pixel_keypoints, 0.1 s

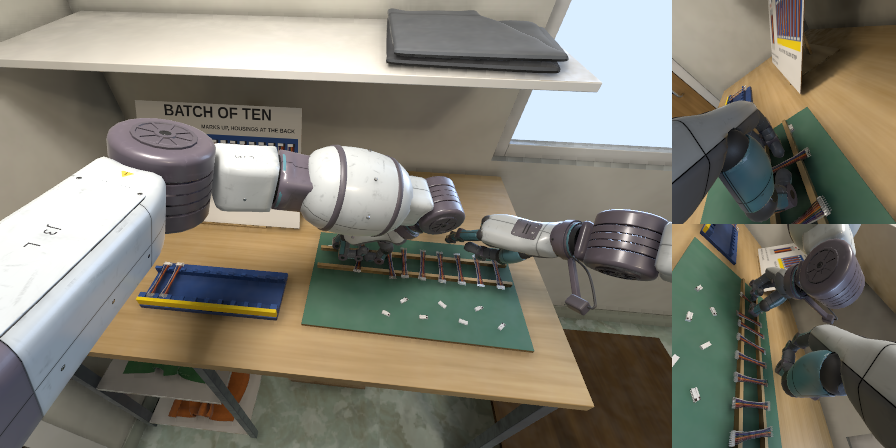R 323 59 692, 10 34 94, -80 -53 27, 0, tips 44 96 117, 40 136 149, 7 50 80. L 54 85 773, -9 68 72, 99 16 -3, 9, tips 24 -37 133, 26 -79 135, 9 -54 93. Base. Head 0 46. Camera 629, 0 -70 -72

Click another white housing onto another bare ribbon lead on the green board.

R672514500t500500500m500500500 L529494486530548488514545488t500500500i500500500m500499500 B500500500
